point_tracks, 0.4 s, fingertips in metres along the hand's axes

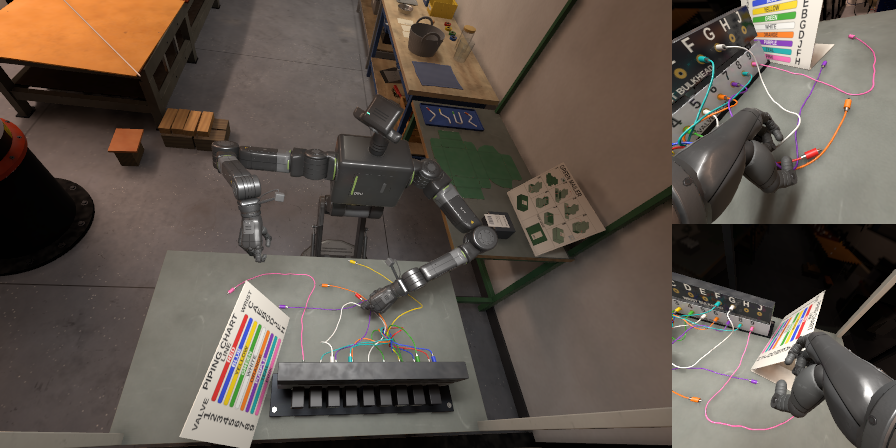R -223 92 994, 21 60 77, -14 80 -58, 15, tips 17 26 106, 17 68 108, 7 43 74, -10 40 66, -22 39 60. L 124 302 1228, -39 30 87, 69 -53 49, 15, tips 17 -26 106, 17 -67 108, 7 -44 74, -10 -41 66, -22 -40 59. Base. Camera 2057, 15 -56 -81
0: (250.3, 229.9, 0.901)
1: (267.5, 246.9, 1.004)
2: (264.6, 256.1, 0.984)
3 thumb: (0.017, 0.026, 0.106)
4 index: (0.017, 0.068, 0.108)
5 middle: (0.007, 0.043, 0.074)
6 ring: (-0.010, 0.040, 0.066)
7 little: (-0.022, 0.039, 0.060)
10: (381.8, 296.0, 1.123)
11: (368.9, 295.9, 1.236)
12: (363.3, 301.6, 1.220)
13 thumb: (0.017, -0.026, 0.106)
14 index: (0.017, -0.067, 0.108)
15 middle: (0.007, -0.044, 0.074)
16 ring: (-0.010, -0.041, 0.066)
17 little: (-0.022, -0.040, 0.059)
base: (0.000, 0.000, 0.000)

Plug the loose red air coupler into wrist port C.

0: (250.8, 229.5, 0.901)
1: (268.0, 246.6, 1.004)
2: (265.1, 255.8, 0.984)
4 index: (0.017, 0.069, 0.108)
5 middle: (0.007, 0.044, 0.073)
6 ring: (-0.010, 0.041, 0.066)
7 little: (-0.021, 0.039, 0.060)
10: (381.1, 297.3, 1.135)
11: (368.5, 297.1, 1.248)
12: (362.8, 302.6, 1.231)
